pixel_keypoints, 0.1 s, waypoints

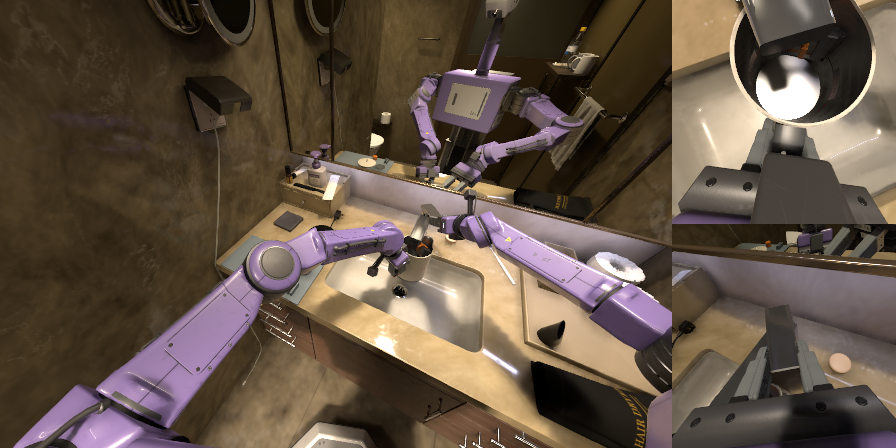R 349 -13 759, -10 -14 99, 99 -8 9, 36. L 211 143 768, 36 52 78, 52 58 -63, 29. Base. Head 7 43. Camera 1472, 0 -73 -68

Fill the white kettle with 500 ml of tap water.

R624479484599486491605485486 L554538497562563510558557486 B500500499 E499500
